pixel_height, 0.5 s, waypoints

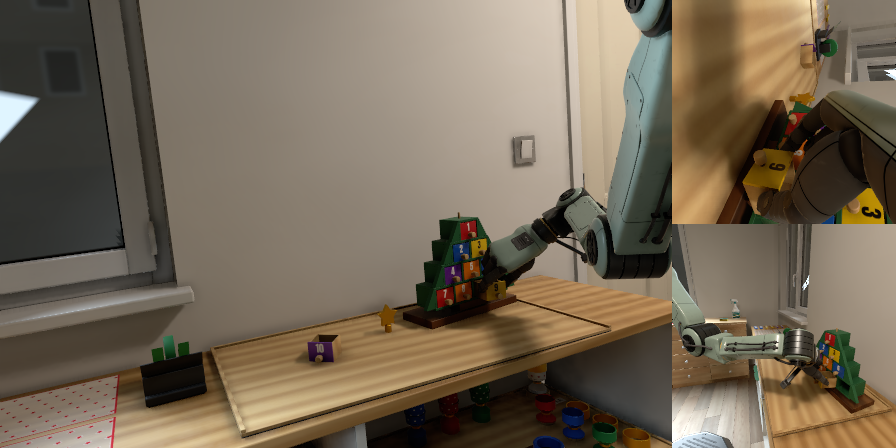R 360 303 1124, -27 72 64, -92 1 -40, 30, tips 23 23 149, 21 89 150, 8 54 76, -13 52 67. Base. Camera 391, -1 10 99, 100 10 0

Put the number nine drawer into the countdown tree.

R496284089500498500485t497539488i505460487m500500500r500500500 B500500500
